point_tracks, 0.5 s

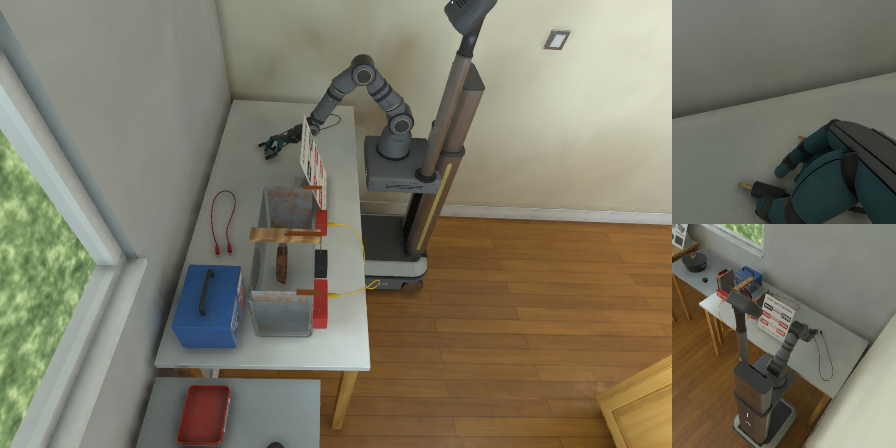R -282 -297 1638, -52 85 12, -75 -52 41, 13, tips 13 21 104, 13 57 105, 6 37 63. Base. Camera 1906, 7 -65 -76
0: (282.7, 128.3, 1.624)
1: (271.1, 154.7, 1.631)
2: (265.8, 151.3, 1.645)
3: (0.013, 0.021, 0.104)
4: (0.013, 0.057, 0.105)
5: (0.006, 0.037, 0.063)
base: (0.000, 0.000, 0.000)

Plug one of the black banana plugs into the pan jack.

0: (282.5, 130.4, 1.631)
1: (270.5, 156.4, 1.639)
2: (266.1, 153.5, 1.651)
3: (0.012, 0.026, 0.104)
4: (0.012, 0.054, 0.105)
5: (0.005, 0.037, 0.063)
